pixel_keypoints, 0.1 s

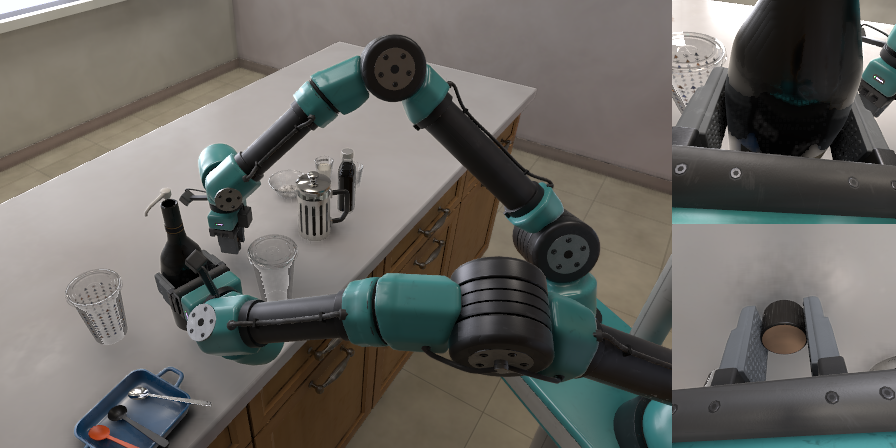R -227 40 1146, 0 79 62, 19 -60 77, 31. L -258 84 890, -69 -44 57, 72 -42 55, 75. Camera 783, 1 -79 -61

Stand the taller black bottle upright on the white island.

R391474514396543524399534503 L389626499370553496326588502
